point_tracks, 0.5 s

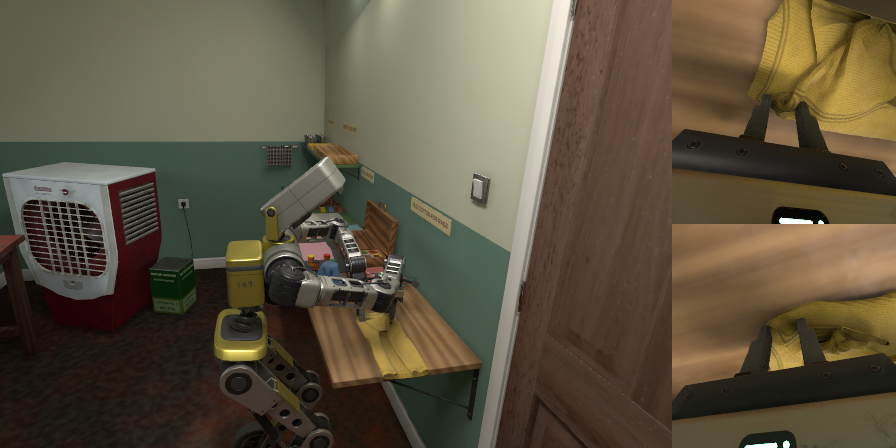R 206 346 1566, -9 97 24, 21 25 -94, 32. L 93 348 1545, 7 96 27, 21 25 -94, 31. Base. Camera 1570, 3 -95 -31
0: (392.3, 283.8, 1.537)
1: (386.3, 309.8, 1.591)
2: (390.8, 316.1, 1.542)
10: (357.8, 285.7, 1.512)
11: (361.4, 317.9, 1.521)
12: (357.8, 311.6, 1.569)
base: (0.000, 0.000, 0.000)

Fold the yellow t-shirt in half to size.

0: (392.9, 286.5, 1.534)
1: (387.3, 313.6, 1.578)
2: (390.0, 317.5, 1.548)
10: (358.4, 287.0, 1.509)
11: (361.5, 318.6, 1.523)
12: (358.6, 313.5, 1.562)
